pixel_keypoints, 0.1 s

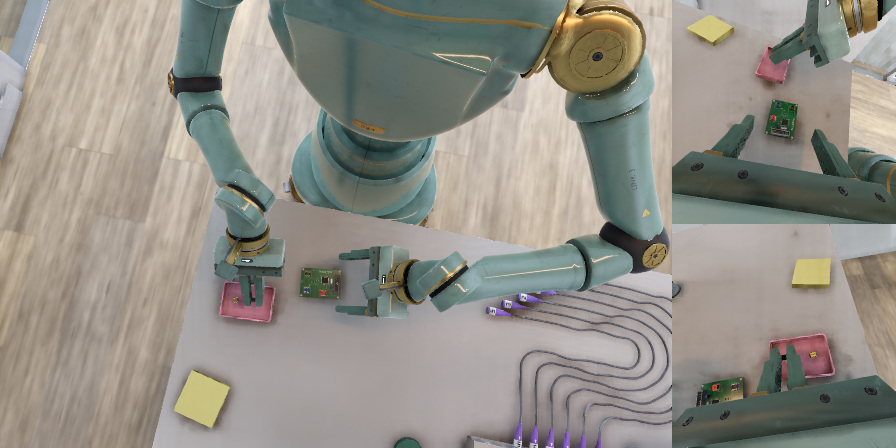R -146 131 881, -3 81 58, -100 -5 1, 9. L 17 102 862, -70 9 71, 7 -98 19, 80. Camera 943, 0 -18 -98

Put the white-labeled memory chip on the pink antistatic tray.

R411532506420611506409610506 L573585472518541475515629475
